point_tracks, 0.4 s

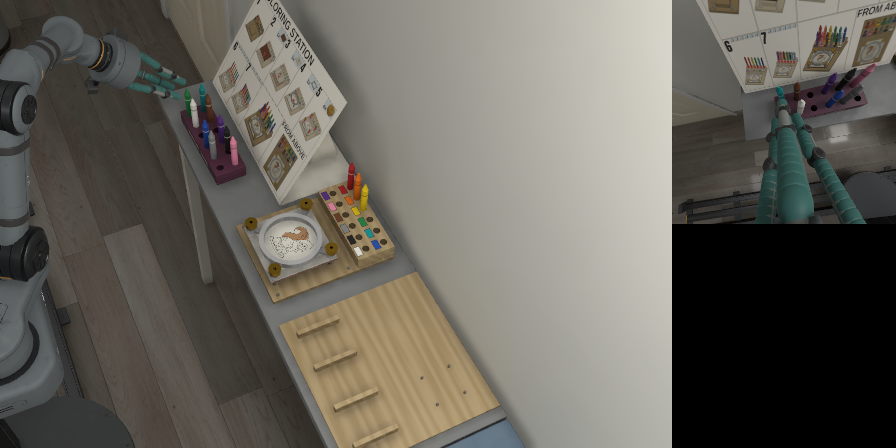R -362 -306 1832, 59 18 79, 73 30 -61, 25. Base. Camera 2295, 4 -59 -81
0: (131.5, 68.8, 1.738)
1: (167.4, 84.3, 1.846)
2: (179.7, 88.2, 1.819)
base: (0.000, 0.000, 0.000)

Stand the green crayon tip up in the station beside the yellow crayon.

0: (144.8, 73.6, 1.764)
1: (179.4, 88.6, 1.873)
2: (191.6, 92.5, 1.845)
